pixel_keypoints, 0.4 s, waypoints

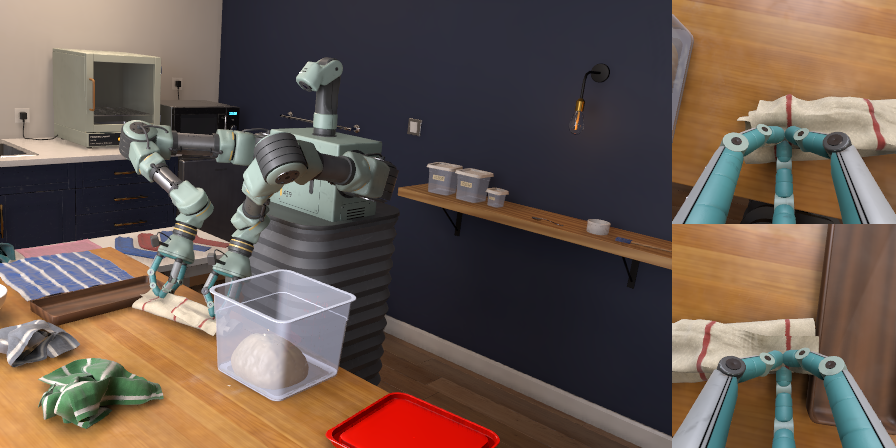R -440 174 1722, -32 94 -14, -50 -4 87, 1, tips 0 -9 145, 8 2 144, -8 4 144. L -281 213 1623, -31 94 -15, -95 -31 1, 2, tips 0 10 145, 8 -4 144, -8 -4 145. Base. Camera 1579, 9 -96 -25

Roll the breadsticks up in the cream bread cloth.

R343534500328602496324599504t500492502i508507503m492504502 L399560500375628500389634500t500506502i508495503m492495502 B500500500
